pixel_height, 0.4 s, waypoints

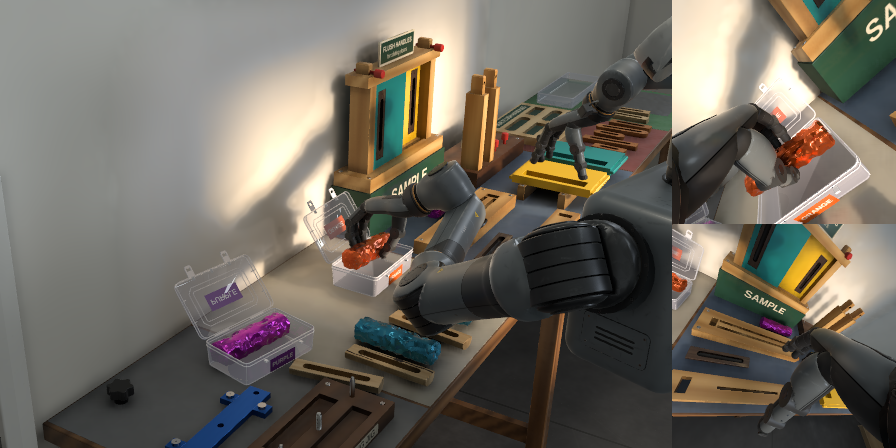R 468 631 1740, 0 100 0, -58 0 81, 96, tips 17 -13 122, 29 106 123, 6 107 125, -18 107 121. L 86 759 1618, -29 96 4, 80 26 -54, 38, tips 16 -18 124, 26 -73 125, 6 -73 124, -15 -72 121. Base. Camera 826, 1 41 91, 100 -2 0

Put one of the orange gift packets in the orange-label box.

R559164194 L371251047512500493485t501490499i499506499m500503499r500501500 B500500500
